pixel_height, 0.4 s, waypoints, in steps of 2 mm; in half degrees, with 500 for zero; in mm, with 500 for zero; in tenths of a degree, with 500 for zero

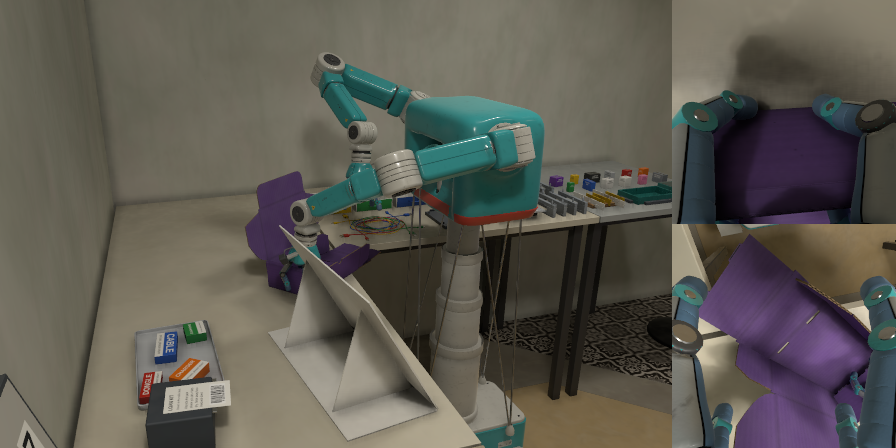R 62 552 1705, -5 98 -20, -59 -19 -78, 126, tips 0 -73 123, 73 0 123, 0 73 123, -73 0 123. L -99 700 1450, -10 100 -1, -98 -10 -17, 56, tips 0 36 124, 34 0 124, 0 -34 122, -36 0 124. Base. Camera 1538, 0 34 94, 100 1 0

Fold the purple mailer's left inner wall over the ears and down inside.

R366202487530494491500t500500500i500500500m500500500r500500500 L301286419499500500498t500498500i499501499m500500501r502501500 B500500500
